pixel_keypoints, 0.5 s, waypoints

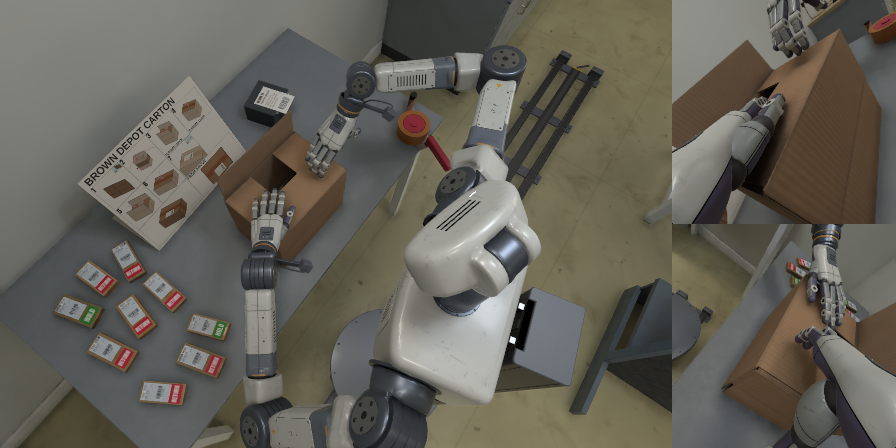R 9 -190 1174, 2 34 94, -63 74 -26, 96, tips 15 -36 106, 21 129 107, 5 130 108, -13 131 104, -30 124 85. L -156 18 1150, -2 6 100, -3 100 -6, 29, tips 55 -104 74, 27 -144 96, 5 -152 104, -18 -145 97, -40 -122 85. Base. Camera 1227, 3 -40 -92

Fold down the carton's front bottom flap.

R501367519t500500500i500500499m499501500r500500500l500501499 L436505506441522505442499506i499501502m499498495r500500500l500500500 B500500500
